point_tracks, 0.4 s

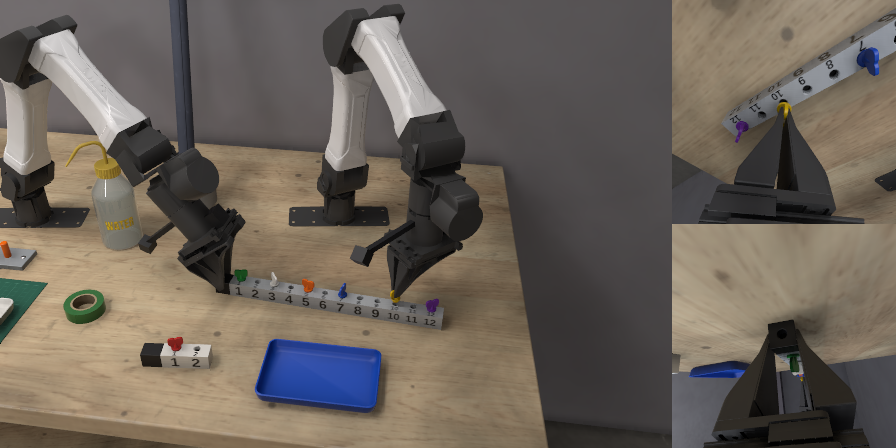R -195 94 1076, 59 74 34, 22 -55 81, 25. L 96 105 1009, -2 83 56, -54 -48 69, 2. Camera 710, 1 -82 -57
0: (172.2, 226.5, 1.035)
1: (215.0, 287.0, 1.058)
2: (224.7, 270.7, 1.094)
10: (401.4, 227.3, 0.942)
11: (391.4, 285.5, 1.017)
12: (400.0, 293.4, 1.002)

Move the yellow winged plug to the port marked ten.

0: (172.3, 226.5, 1.035)
1: (216.2, 285.0, 1.062)
2: (223.7, 272.5, 1.089)
10: (401.7, 229.1, 0.942)
11: (392.2, 287.6, 1.017)
12: (399.8, 294.6, 1.003)
